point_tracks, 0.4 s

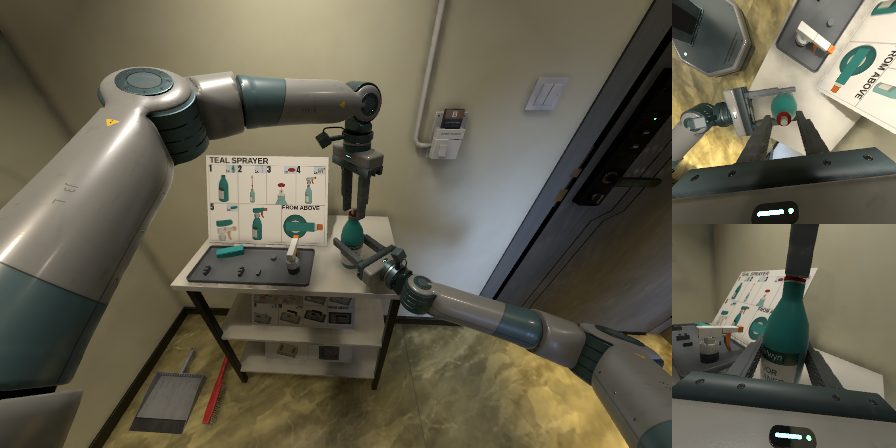R 34 42 686, -61 -47 65, 80 -35 49, 67. L 48 -38 605, 0 81 58, -60 -47 65, 46. Base. Head 3 35. Camera 1320, 0 -81 -58
0: (374.2, 259.1, 0.609)
1: (334.8, 242.3, 0.665)
2: (356.7, 231.6, 0.708)
10: (354.9, 166.4, 0.535)
11: (345.0, 204.1, 0.627)
12: (360.8, 214.4, 0.584)
base: (0.000, 0.000, 0.000)
head: (0.049, 0.618)

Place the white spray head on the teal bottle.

0: (374.4, 259.2, 0.609)
1: (336.3, 241.7, 0.667)
2: (355.5, 232.2, 0.705)
10: (354.7, 157.9, 0.523)
11: (344.5, 197.6, 0.614)
12: (360.9, 207.6, 0.572)
